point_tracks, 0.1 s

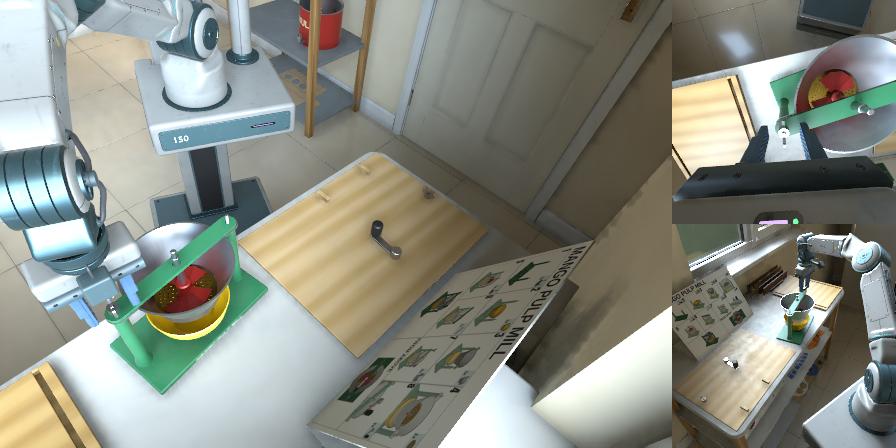R -298 109 572, -10 64 76, 77 -43 46, 44. Base. Camera 724, 9 -64 -76
0: (78.7, 251.6, 0.481)
1: (85.7, 317.6, 0.558)
2: (134.4, 292.7, 0.587)
base: (0.000, 0.000, 0.000)

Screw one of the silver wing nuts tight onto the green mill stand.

0: (76.5, 252.0, 0.480)
1: (91.2, 324.2, 0.553)
2: (127.4, 286.7, 0.592)
